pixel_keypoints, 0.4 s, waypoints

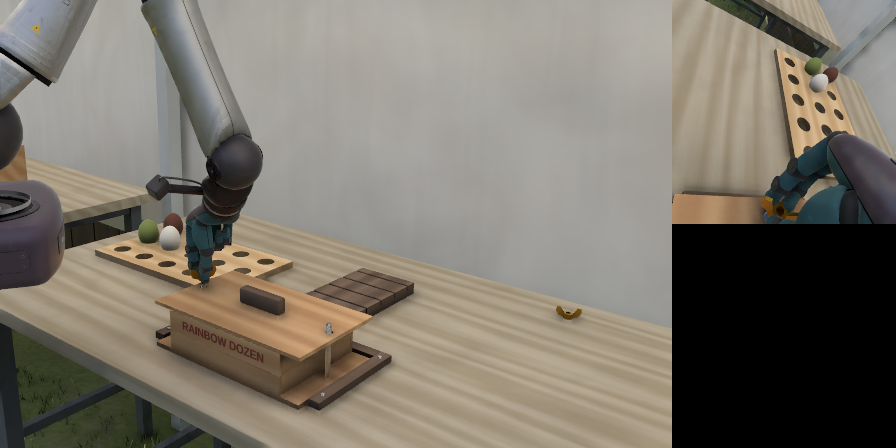R -215 76 1126, -6 95 31, -43 -31 85, 7, tips 14 35 124, 24 54 126, 6 59 125, -10 42 56, -22 42 51. Base. Camera 515, 3 -96 -29

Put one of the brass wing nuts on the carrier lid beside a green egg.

R366466501368575504364569499t501513496i499494498m500493497r500500500l500500500
